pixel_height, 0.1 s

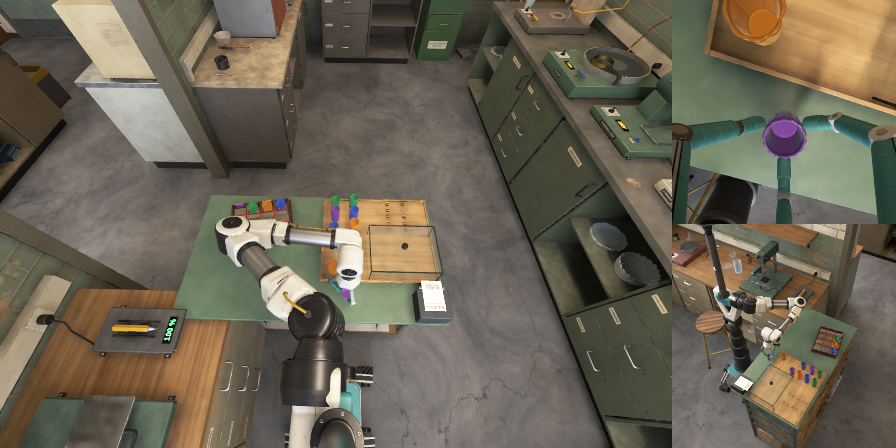R 43 1033 325, 0 100 0, 97 0 -24, 45, tips 0 -29 199, 25 15 199, -25 14 199. Base. Head -88 58. Camera 1079, 0 85 52, 100 0 0

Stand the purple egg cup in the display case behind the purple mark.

R346291046500500500493t500504500i497498500m504498500 B500500500 E500500
